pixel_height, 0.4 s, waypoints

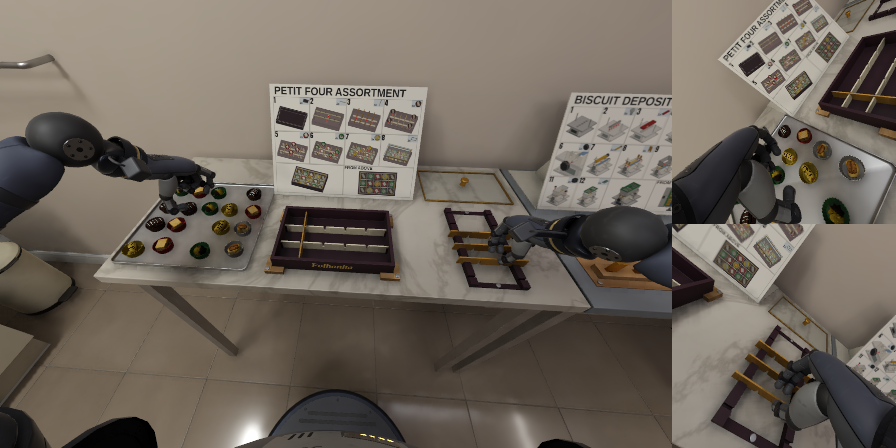R 363 433 302, 0 100 0, 7 0 100, 14, tips 15 32 124, 24 61 125, 6 61 126, -10 40 66, -22 39 59. L -312 363 394, 0 100 0, -48 0 -88, 29, tips 16 -16 107, 16 -77 108, 6 -44 74, -10 -40 66, -21 -39 60. Base. Head 2 48. Camera 485, 0 74 67, 100 0 0

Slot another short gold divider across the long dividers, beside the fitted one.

R493258027500500500501t500499500i500500500m500500500r500500500l500500500 L196201122500500500499t500500500i500500500m500500499r500500500l500500500
